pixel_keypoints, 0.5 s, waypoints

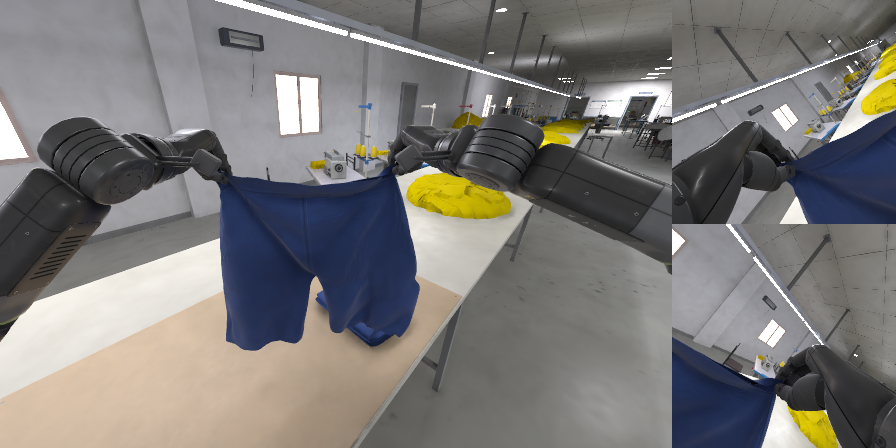R 126 -111 512, -18 35 92, -17 -93 32, 0, tips 18 47 123, 23 61 126, 6 43 124, -12 47 122, -28 49 109. L -220 -97 490, 7 35 94, -6 94 -34, 0, tips 16 -39 125, 22 -51 126, 3 -46 125, -12 -47 122, -28 -49 109. Base. Head -4 25. Camera 715, 0 -91 -43

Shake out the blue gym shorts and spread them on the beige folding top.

R591356499563426497559409501t502527485i497480492m498496497l500501500 L348361499t503467483i496520490m502508495r500500500l500499500 B500500500
